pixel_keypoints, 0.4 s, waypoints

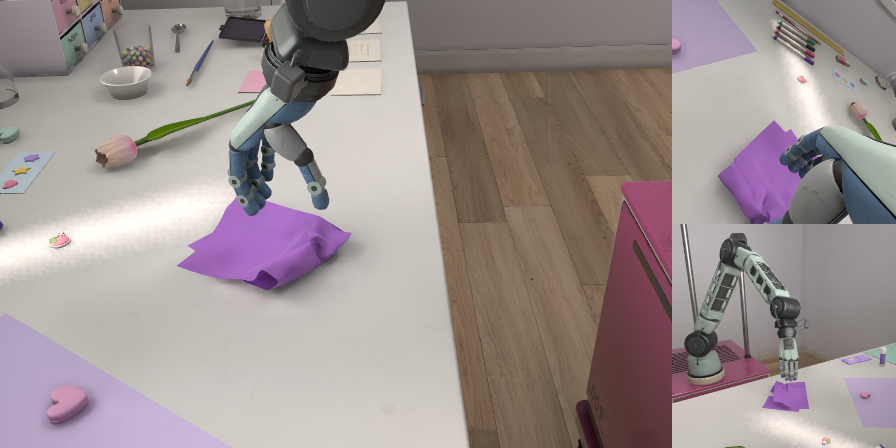R -48 -23 709, 29 86 42, -86 4 52, 62, tips 13 2 104, 17 76 105, 4 77 105, -10 77 102, -23 78 91. Camera 1182, -4 -84 -54

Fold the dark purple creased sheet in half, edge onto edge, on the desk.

R403284518470469488419466509t500500500i500500500m500500500r500500500l500500500
